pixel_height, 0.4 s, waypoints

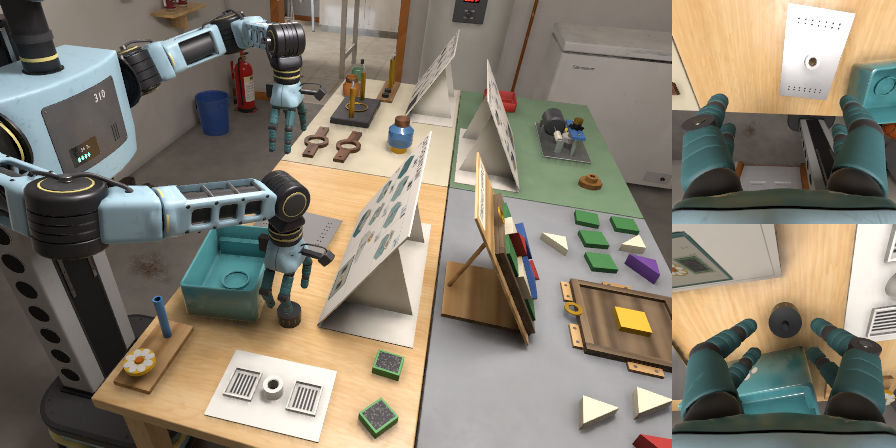R -72 620 622, 0 100 0, -36 0 -93, 55, tips 19 -36 131, 19 36 131, -19 36 131, -19 -36 131. L -99 469 1000, 0 100 0, -23 0 -97, 112, tips 19 66 131, 19 -66 131, -19 -66 131, -19 66 131. Base. Camera 697, 2 59 81, 100 -3 0

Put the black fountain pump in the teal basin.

R288309028500499500485t500508500i500492500m500492500r500508500 L288135228 B500500500
